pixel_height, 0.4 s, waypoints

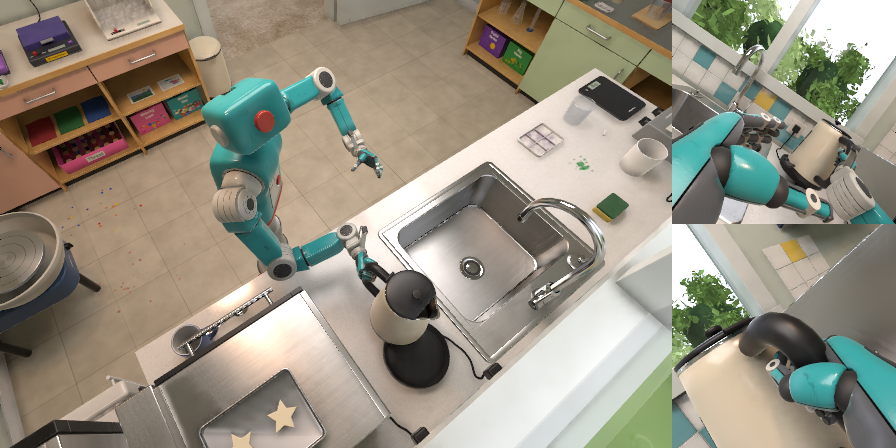R 126 871 343, 86 -11 -49, -50 -17 -85, 0, tips 23 43 67, 13 25 48, 4 23 46, -6 20 43, -14 19 41. L 95 869 675, -29 -11 -95, -95 18 27, 63, tips 10 8 81, 14 -69 82, 3 -70 83, -8 -70 80, -18 -68 68. Camera 1065, 1 87 49, 100 -1 0

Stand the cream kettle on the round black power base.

R399302190498505499500t499500500i499505486m500508490r500509490l499509488 L365170196500500500500t500500500i500500500m499500499r500500500l499499500
